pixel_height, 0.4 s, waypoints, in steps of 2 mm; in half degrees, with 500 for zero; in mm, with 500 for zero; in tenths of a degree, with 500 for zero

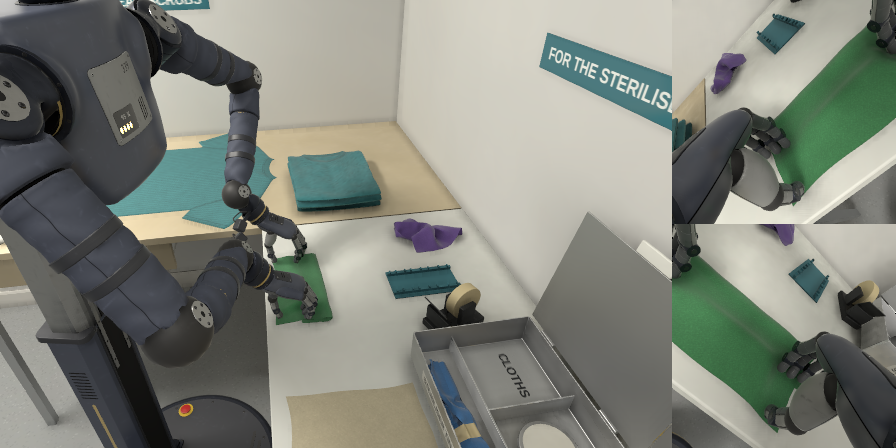R -111 745 750, 2 100 0, 95 -1 30, 42, tips 15 18 125, 21 75 125, 4 75 125, -12 76 122, -27 78 109. L -145 745 946, 1 100 1, -100 1 -3, 43, tips 15 -17 125, 21 -75 125, 4 -75 125, -13 -76 122, -28 -77 109. Base. Camera 1611, -1 56 83, 100 1 0

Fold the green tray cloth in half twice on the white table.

R291310431500500501486t500510500i500491500m500493500r500488500l500488500 L285258431500500501481t500488499i500510500m500507500r500510500l500510500 B500500500
